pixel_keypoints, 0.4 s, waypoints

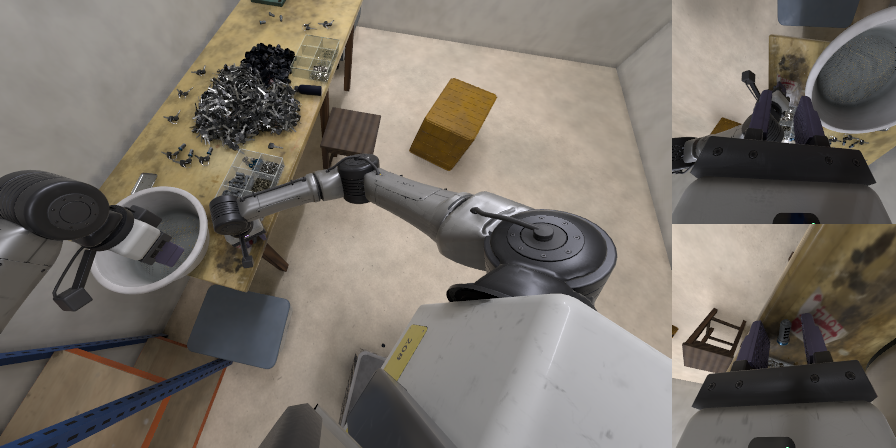R -253 42 689, 0 36 93, -88 44 -17, 42. L -325 54 424, 9 44 89, -93 -28 23, 30. Camera 1422, 0 -36 -93

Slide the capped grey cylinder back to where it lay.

R402498500421505508414533491 L264499500
